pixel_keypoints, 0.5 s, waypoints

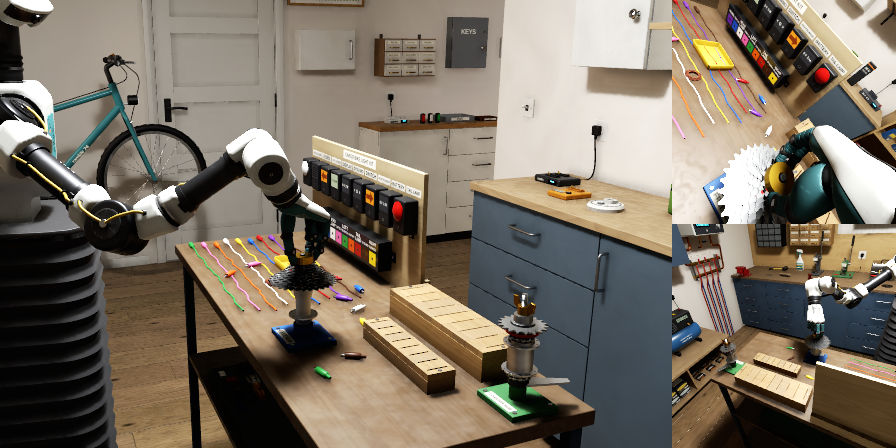R -66 61 1366, 0 97 25, 66 -19 73, 33, tips 15 23 124, 25 71 125, 6 72 125, -10 40 61, -21 40 55. Base. Camera 581, 1 -97 -25

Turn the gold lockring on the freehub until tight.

R465455499456545516476546483t502522494i498487497m500488496r500501497l500501497 B500500500
